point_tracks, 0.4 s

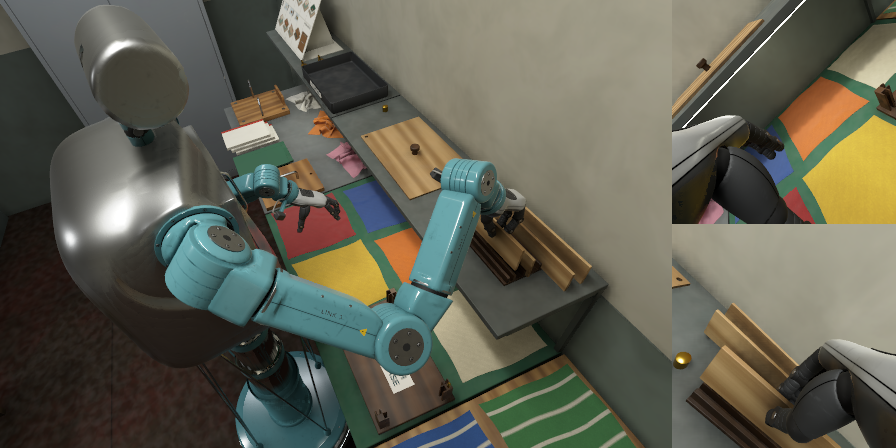R 331 13 811, 13 67 73, 92 -36 17, 0, tips 15 38 124, 20 53 125, 4 54 125. L -51 -5 1162, 12 67 73, -93 34 -15, 96, tips 15 12 123, 21 -106 124, 4 -106 125. Base. Camera 1064, -12 -67 -73
0: (506.7, 186.0, 0.723)
1: (491.4, 230.9, 0.809)
2: (499.7, 227.4, 0.812)
3: (0.015, 0.038, 0.124)
4: (0.020, 0.053, 0.125)
5: (0.004, 0.054, 0.125)
10: (310.7, 191.8, 1.075)
11: (299.1, 228.1, 1.154)
12: (335.8, 214.8, 1.171)
13: (0.015, 0.012, 0.123)
14: (0.021, -0.106, 0.124)
15: (0.004, -0.106, 0.125)
base: (0.000, 0.000, 0.000)

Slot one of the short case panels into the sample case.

0: (480.5, 205.4, 0.691)
1: (467.7, 250.4, 0.776)
2: (475.7, 245.6, 0.782)
3: (0.018, 0.064, 0.112)
4: (0.020, 0.034, 0.116)
5: (0.004, 0.047, 0.121)
10: (310.8, 191.8, 1.074)
11: (299.2, 228.0, 1.153)
12: (335.9, 214.7, 1.171)
